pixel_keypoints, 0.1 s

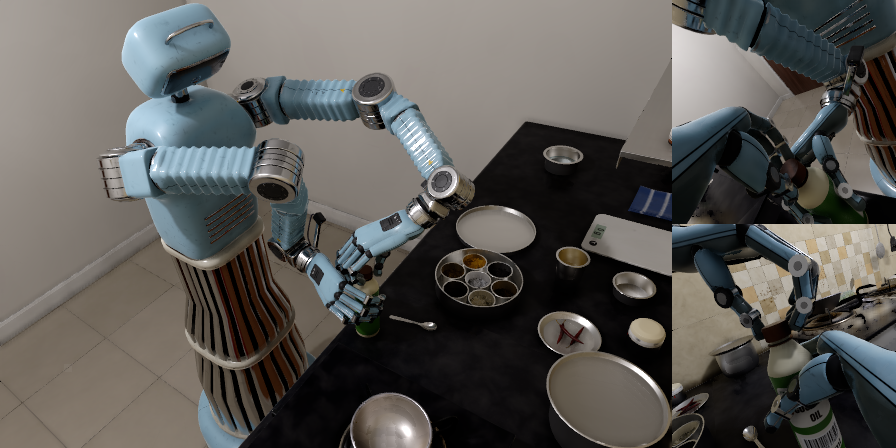R 86 155 1091, 91 26 33, 18 48 -86, 33, tips 17 60 128, 25 108 127, 7 112 128, -11 121 123, -27 121 107. L 64 95 1026, 8 80 60, 99 -15 7, 27, tips 13 -69 127, 25 -117 128, 6 -107 127, -11 -105 123, -28 -109 107. Camera 1730, -10 -79 -60

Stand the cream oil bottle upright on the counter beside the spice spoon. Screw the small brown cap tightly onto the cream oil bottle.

R488589501536598497540615509t501526494i498485499m499483491r500495499l502497501 L527499500546564501514572500t502509500i500494500m500483500r500487500l500488499
